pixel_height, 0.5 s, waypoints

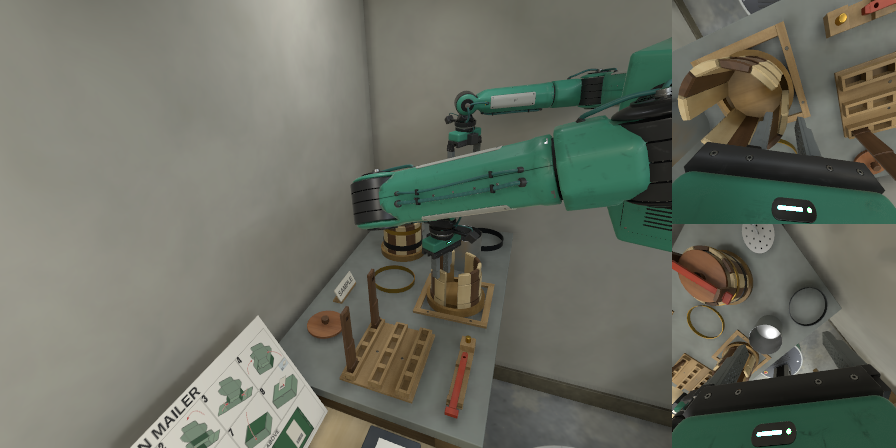R 408 428 1255, 1 100 1, 86 -1 50, 110. L 242 630 905, 0 100 0, -83 0 -55, 34. Base. Camera 770, -5 44 90, 99 11 0

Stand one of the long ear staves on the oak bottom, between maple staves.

R463163341 L428261184500453501500 B500500500
